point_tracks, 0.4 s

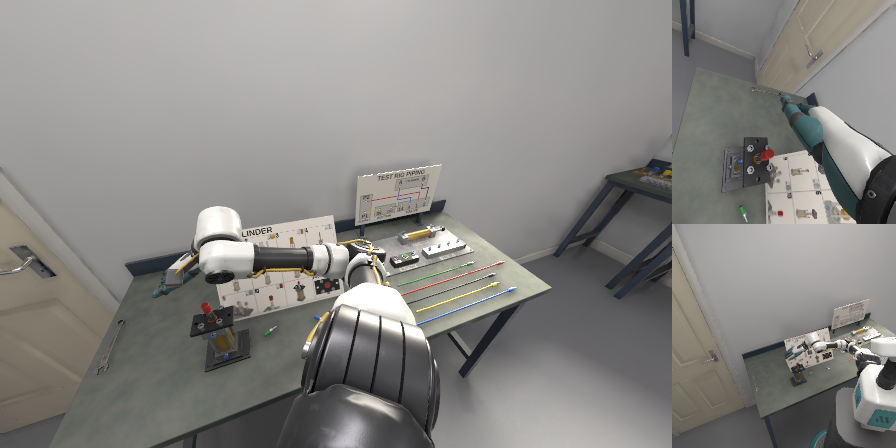R -325 167 532, -2 82 57, -98 -12 16, 22, tips 58 101 77, 24 133 108, 4 143 111, -18 142 101, -42 120 88. Base. Head -74 35. Camera 1564, 0 -82 -57
0: (179.0, 256.0, 0.464)
1: (206.1, 295.0, 0.529)
2: (190.3, 291.9, 0.536)
3: (0.058, 0.101, 0.077)
4: (0.024, 0.133, 0.108)
5: (0.004, 0.143, 0.111)
6: (-0.018, 0.142, 0.101)
7: (-0.042, 0.120, 0.088)
base: (0.000, 0.000, 0.000)
head: (-1.300, 0.608)

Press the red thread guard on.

0: (179.1, 256.0, 0.464)
1: (202.0, 294.2, 0.531)
2: (194.5, 292.7, 0.534)
3: (0.023, 0.046, 0.081)
4: (0.017, 0.050, 0.125)
5: (0.006, 0.043, 0.075)
6: (-0.010, 0.040, 0.071)
7: (-0.023, 0.038, 0.064)
head: (-1.299, 0.608)
